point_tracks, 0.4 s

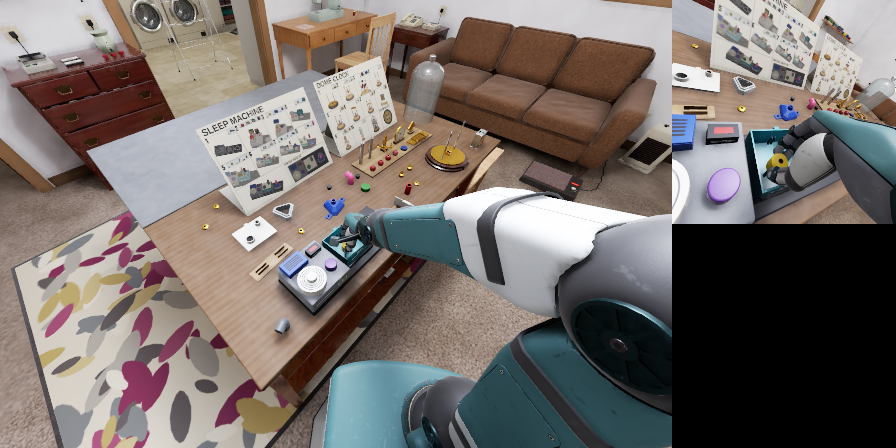R 28 54 695, -20 65 74, -6 -76 65, 18, tips 15 29 124, 23 61 125, 6 63 125. Base. Head 7 50. Camera 653, 0 -65 -76
0: (357.2, 213.2, 0.607)
1: (346.0, 248.6, 0.683)
2: (344.8, 237.4, 0.707)
3: (0.015, 0.029, 0.124)
4: (0.023, 0.061, 0.125)
5: (0.006, 0.063, 0.125)
base: (0.000, 0.000, 0.000)
head: (0.118, 0.865)

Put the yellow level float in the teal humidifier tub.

0: (356.4, 217.1, 0.620)
1: (344.9, 249.5, 0.699)
2: (344.2, 242.7, 0.715)
3: (0.017, 0.045, 0.120)
4: (0.022, 0.051, 0.122)
5: (0.006, 0.058, 0.123)
head: (0.120, 0.865)
